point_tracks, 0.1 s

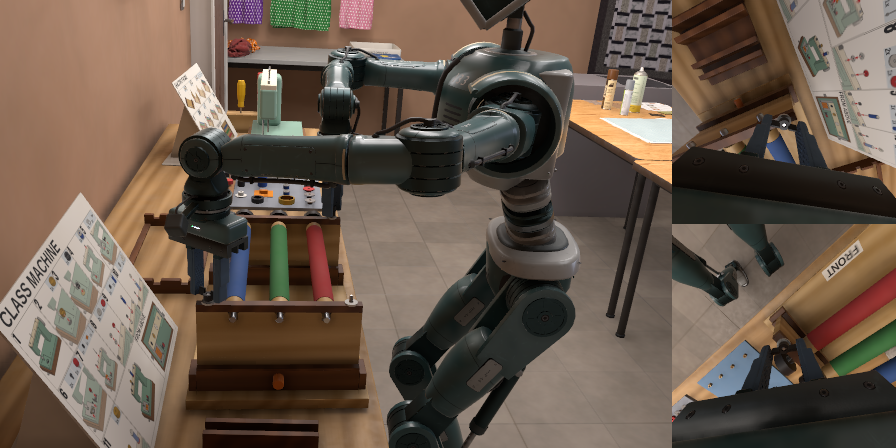R -8 -34 1355, -4 93 36, -39 32 -87, 34. L -189 97 1001, -6 93 37, -85 -24 47, 34. Base. Camera 651, 5 -93 -37
0: (333.6, 148.1, 1.312)
1: (336.1, 202.4, 1.378)
2: (325.6, 210.3, 1.332)
10: (206.6, 212.6, 0.957)
11: (193.9, 283.2, 1.014)
12: (221.6, 293.5, 0.989)
base: (0.000, 0.000, 0.000)

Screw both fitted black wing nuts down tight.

0: (333.3, 148.4, 1.312)
1: (334.9, 203.0, 1.377)
2: (326.4, 210.3, 1.334)
10: (206.9, 212.7, 0.958)
11: (194.9, 284.0, 1.012)
12: (220.7, 292.8, 0.991)
